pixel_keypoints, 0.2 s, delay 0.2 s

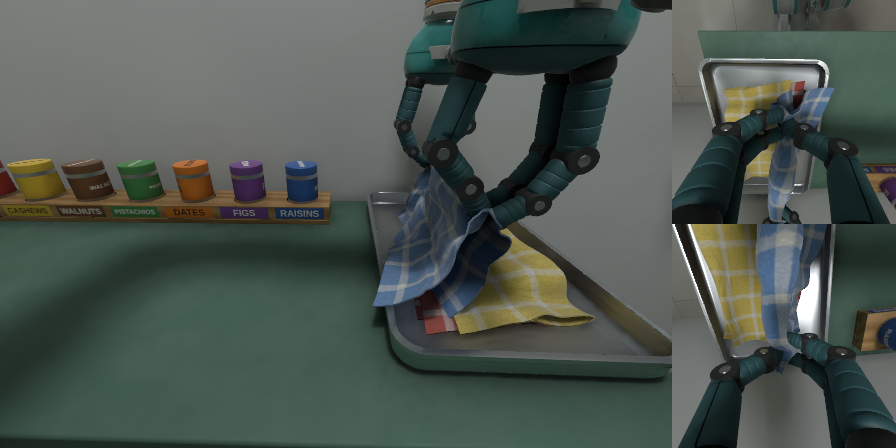R 127 -95 361, 0 89 46, -100 -4 7, 0, tips 0 -6 142, 12 7 144, -12 7 144. L 114 -15 198, 0 89 46, -100 -4 7, 0, tips 0 6 142, 12 -6 144, -12 -5 144. Base. Head -3 27. Camera 185, 0 -89 -45

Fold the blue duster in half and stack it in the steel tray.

R632264522t500520488i500484492m500484492 L749219545669496533695497533t500480488i500516492m500515492
